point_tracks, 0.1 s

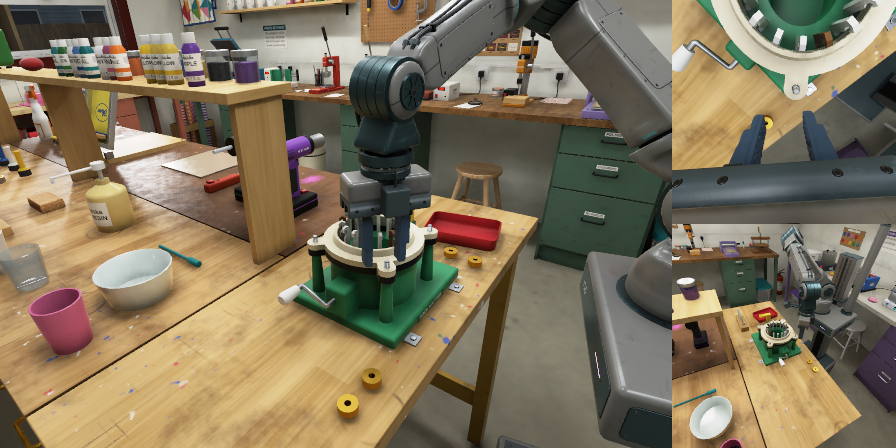R 68 42 558, 4 90 44, 97 -15 21, 38. Camera 1312, -4 -89 -44
0: (384.3, 172.2, 0.505)
1: (363.2, 256.3, 0.552)
2: (401.7, 249.7, 0.564)

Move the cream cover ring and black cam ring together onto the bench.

0: (386.5, 163.3, 0.527)
1: (366.4, 243.7, 0.578)
2: (404.8, 239.4, 0.584)
